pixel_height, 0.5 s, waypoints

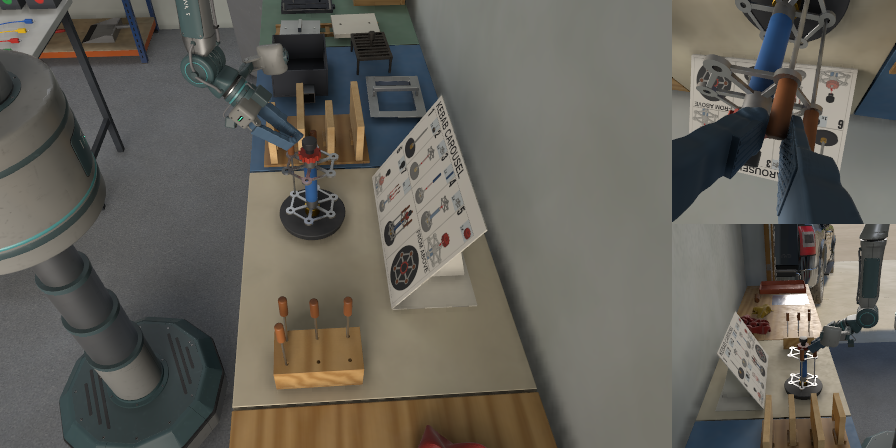R -90 718 885, 75 63 -19, 26 -2 97, 14. Base. Camera 944, 0 75 66, 100 -1 0

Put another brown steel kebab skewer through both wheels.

R294137225499500500514 B500500500
